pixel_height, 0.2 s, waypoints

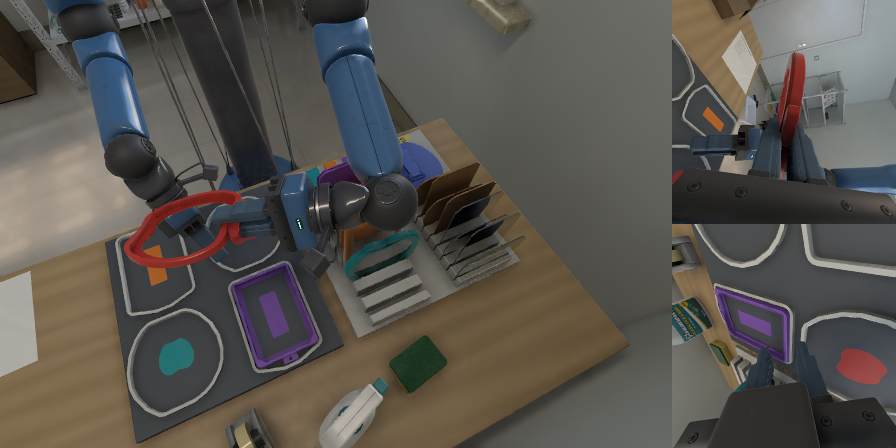R -238 639 300, 47 79 -39, -47 60 65, 28. L -153 429 245, -98 17 -3, -17 -90 39, 13. Base. Camera 741, 0 87 49, 100 0 0

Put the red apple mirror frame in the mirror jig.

R195251120498483486500 L215216315509501507487 B500500500
